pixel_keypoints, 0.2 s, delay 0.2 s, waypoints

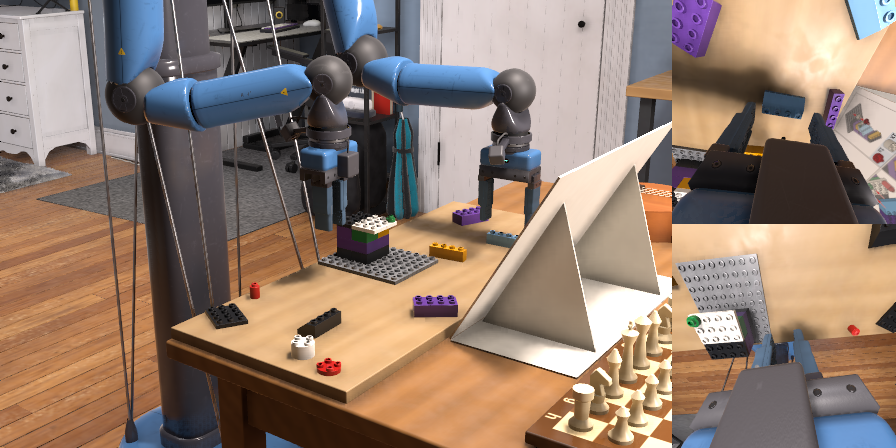R -9 -7 1458, 1 95 32, -55 27 -79, 27. L 304 -13 1610, 2 95 30, 81 17 -57, 75. Base. Camera 561, -1 -95 -31

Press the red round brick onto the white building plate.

R431424461443530462424543461 L672388500 B500500500
